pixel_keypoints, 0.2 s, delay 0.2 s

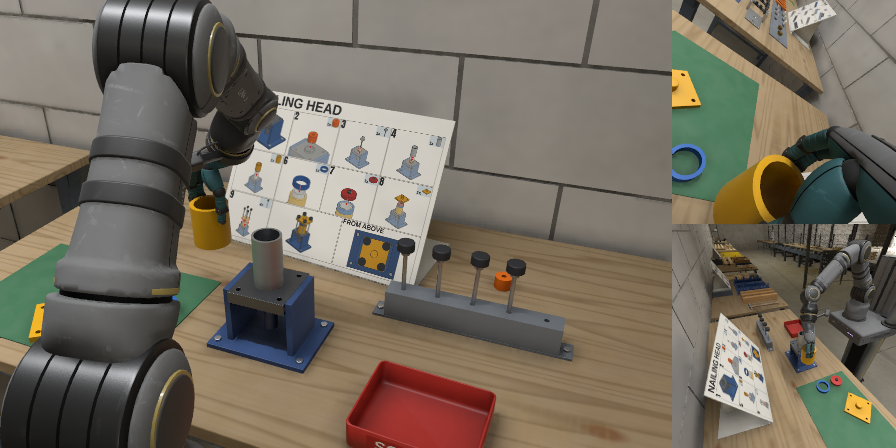R -191 -23 939, 0 88 47, -64 -36 68, 51, tips 12 7 105, 20 70 105, 6 70 105. Base. Camera 605, 0 -88 -47

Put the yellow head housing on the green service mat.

R343428586360536591341519573t502524497i499487499m500490498
